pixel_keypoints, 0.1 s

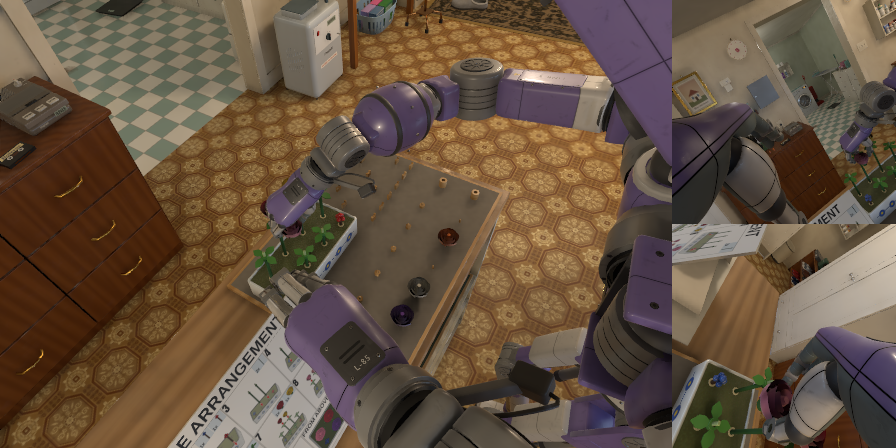R -92 5 867, -16 37 92, -78 52 -34, 24, tips 15 18 124, 15 71 126, 7 44 72, -10 40 64. L -8 102 440, -17 22 96, 63 77 -6, 96, tips 15 12 123, 21 -106 124, 4 -106 125, -13 -107 122. Base. Camera 909, -7 -62 -78

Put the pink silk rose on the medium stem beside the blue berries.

R427476486437503487420516492t500502500i500498500m500500500r500500501 L517653500528720500456584500
